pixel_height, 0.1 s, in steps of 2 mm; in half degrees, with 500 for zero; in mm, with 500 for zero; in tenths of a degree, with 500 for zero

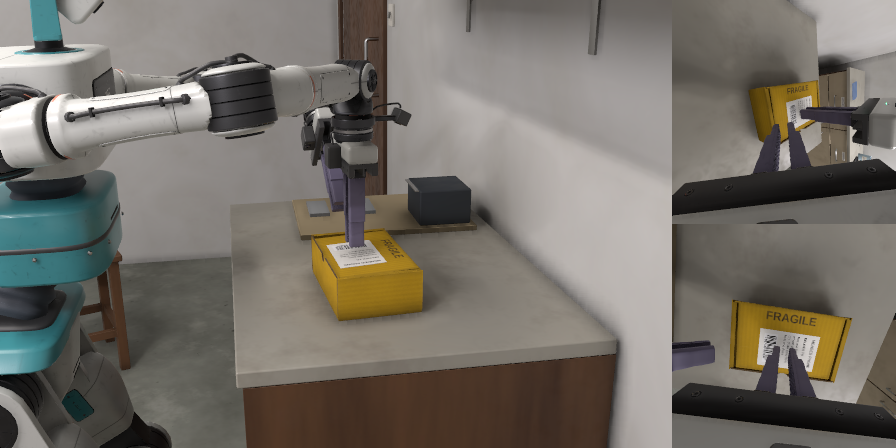R 23 400 1176, 0 100 0, 22 0 -98, 16. L -3 372 1293, 16 70 -69, 15 -71 -69, 14. Base. Camera 1337, -1 31 95, 100 2 0

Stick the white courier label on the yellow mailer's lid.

R351236465500500500500 L333190488500500501500 B500500500
